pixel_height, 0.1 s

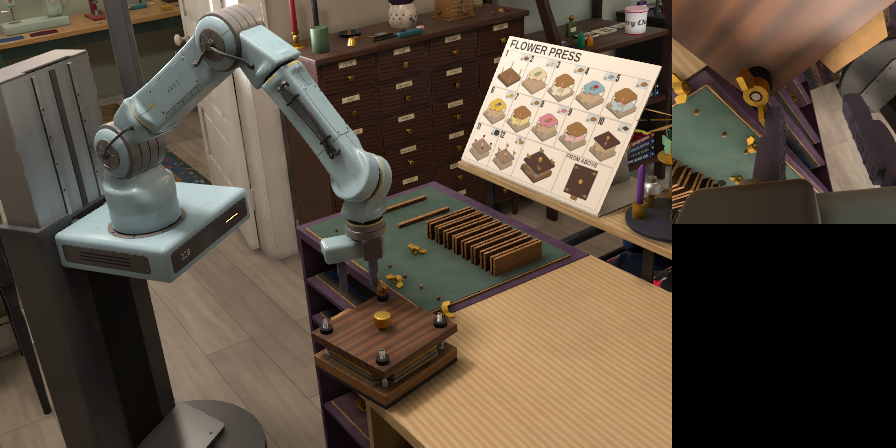R -8 684 1218, 0 100 -1, -98 0 -22, 42. Base. Camera 788, -4 42 90, 100 10 0

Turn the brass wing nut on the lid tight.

R381277104500500500500 B500500500
